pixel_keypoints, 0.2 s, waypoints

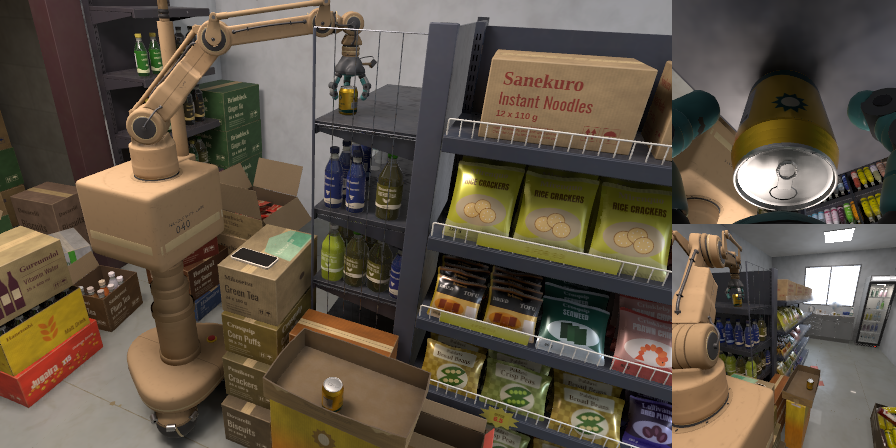R 43 -450 1507, -4 89 45, 8 45 -89, 89, tips 0 -55 119, 47 27 120, -47 27 119. Camera 1677, 3 -89 -46

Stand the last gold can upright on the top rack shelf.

R502218487499271491502279484t500500500i500500500m500500500
